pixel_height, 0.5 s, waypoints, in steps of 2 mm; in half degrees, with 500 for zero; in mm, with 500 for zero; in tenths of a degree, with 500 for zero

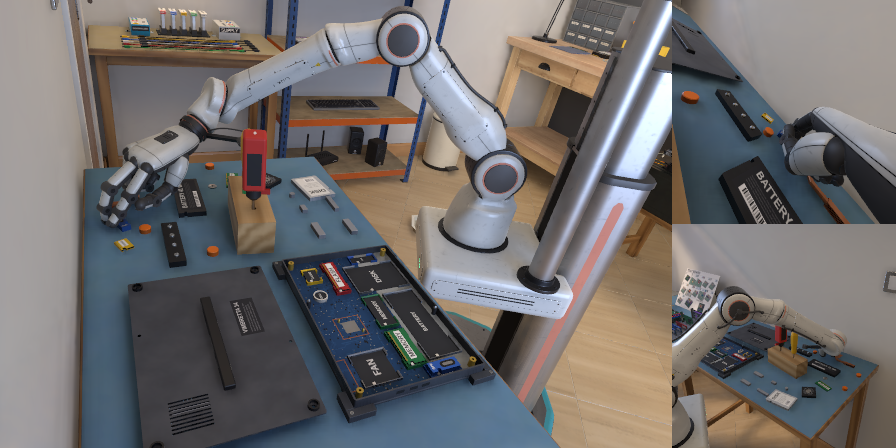R -320 552 848, -19 95 -25, -57 -32 -76, 16, tips 48 114 131, 31 153 175, 6 149 178, -13 47 96, -28 48 88. Base. Camera 1345, 7 52 85, 99 -13 0

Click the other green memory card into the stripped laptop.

R151178437528500478500t500500500i500500500m500500500r500500499l501500500 B500500500
